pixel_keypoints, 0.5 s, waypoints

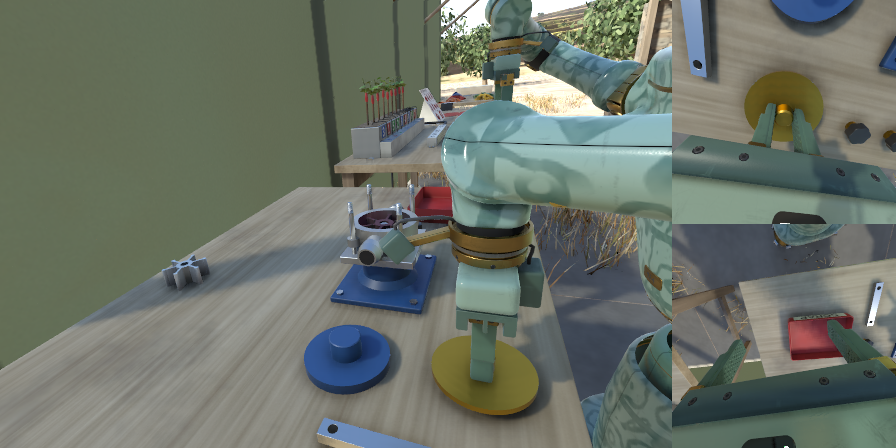R 387 -259 818, 11 93 36, -28 38 -88, 110. L 153 139 366, 11 93 36, 37 -37 85, 23. Base. Camera 309, -11 -93 -36

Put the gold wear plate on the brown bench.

R667249500 L650555509644677528643740485 B500500500
